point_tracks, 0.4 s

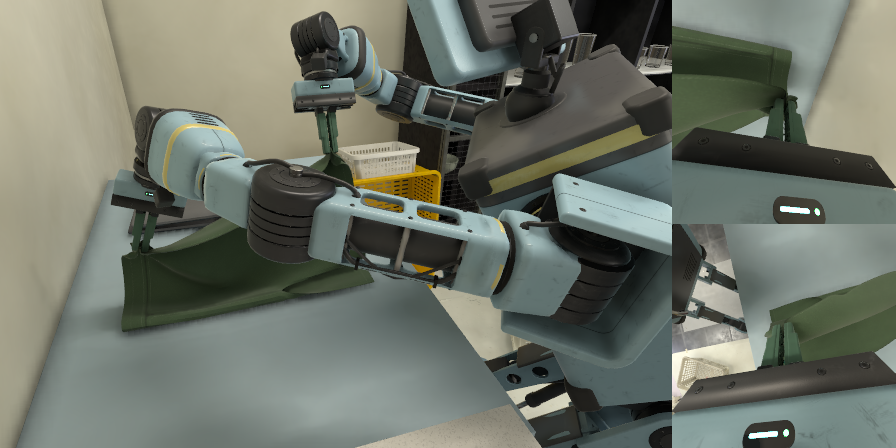R -11 -145 832, 13 99 3, -96 14 -22, 4. L -341 33 775, -34 87 37, -90 -19 -38, 4. Base. Camera 573, 0 -86 -52
0: (320.5, 82.3, 0.829)
1: (335.2, 145.5, 0.835)
2: (322.9, 146.7, 0.829)
10: (152.9, 180.2, 0.731)
11: (132.7, 240.7, 0.771)
12: (147.6, 243.1, 0.780)
base: (0.000, 0.000, 0.000)

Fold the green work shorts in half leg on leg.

0: (325.2, 78.1, 0.781)
1: (340.2, 145.7, 0.795)
2: (326.5, 147.1, 0.789)
10: (151.7, 178.5, 0.721)
11: (133.1, 239.7, 0.763)
12: (145.5, 241.7, 0.771)
